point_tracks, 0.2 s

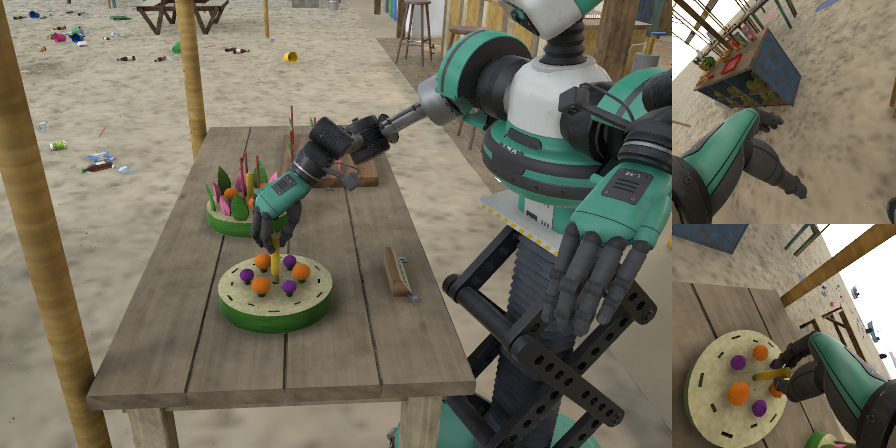R -113 36 1066, -14 80 58, -83 23 -51, 9, tips 15 34 124, 24 58 125, 6 58 125, -10 43 56, -22 42 51. L 258 70 596, 0 89 45, 73 -31 61, 96, tips 15 12 123, 21 -106 124, 4 -106 125, -13 -107 122, -28 -104 102. Base. Camera 612, 0 -89 -45
0: (279.4, 188.4, 0.996)
1: (281.3, 240.2, 1.074)
2: (267.3, 244.0, 1.059)
3: (0.015, 0.034, 0.124)
4: (0.024, 0.058, 0.125)
5: (0.006, 0.058, 0.125)
6: (-0.010, 0.043, 0.056)
7: (-0.022, 0.042, 0.051)
10: (606.2, 183.5, 0.542)
11: (606.4, 269.5, 0.631)
12: (554.8, 312.2, 0.560)
13: (0.015, 0.012, 0.123)
14: (0.021, -0.106, 0.124)
15: (0.004, -0.106, 0.125)
16: (-0.013, -0.107, 0.122)
17: (-0.028, -0.104, 0.102)
base: (0.000, 0.000, 0.000)

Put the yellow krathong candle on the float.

0: (278.3, 190.0, 0.998)
1: (278.0, 242.1, 1.073)
2: (268.6, 244.7, 1.063)
3: (0.015, 0.043, 0.121)
4: (0.023, 0.053, 0.124)
5: (0.006, 0.055, 0.124)
7: (-0.021, 0.041, 0.051)
10: (606.1, 183.5, 0.542)
11: (606.3, 269.6, 0.631)
12: (554.7, 312.3, 0.560)
